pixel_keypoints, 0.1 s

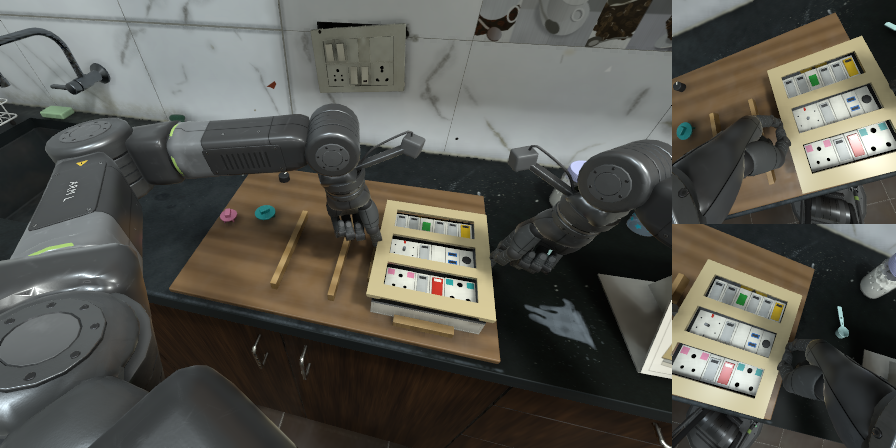R 267 87 522, -40 86 32, 34 -19 92, 0, tips 33 78 95, 29 110 121, 5 40 64, -10 38 59, -22 38 55. L 58 52 560, 20 96 21, -7 23 -97, 0, tips 33 -78 95, 29 -110 122, 6 -40 64, -10 -37 59, -22 -37 55. Base. Head 38 44. Camera 539, -2 -70 -72

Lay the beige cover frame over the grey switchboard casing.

R706482501662582499661576500t500500500i506497501m500500501r500500500l500500500 L521442498535547497534541497t500500500i506503500m500500500r500500500l501500500 B500500500 E500500
